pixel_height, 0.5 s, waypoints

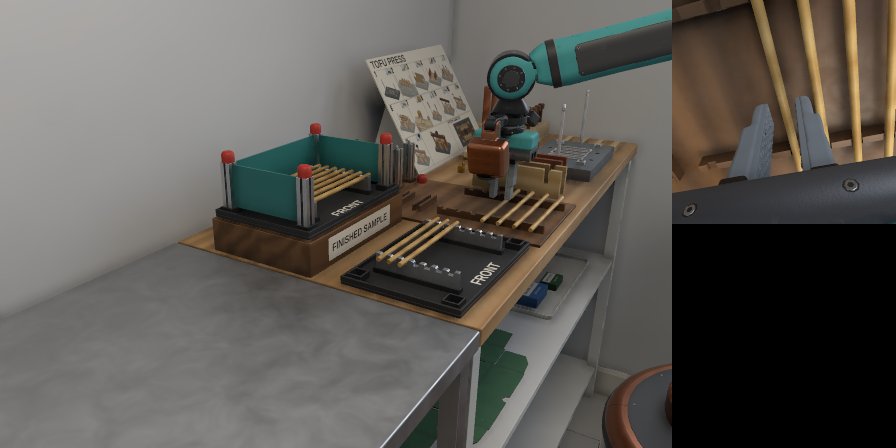R 317 388 1162, 0 100 0, 84 0 -55, 20. Base. Camera 439, 0 36 93, 100 1 0

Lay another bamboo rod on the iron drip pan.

R499201031 B500500500
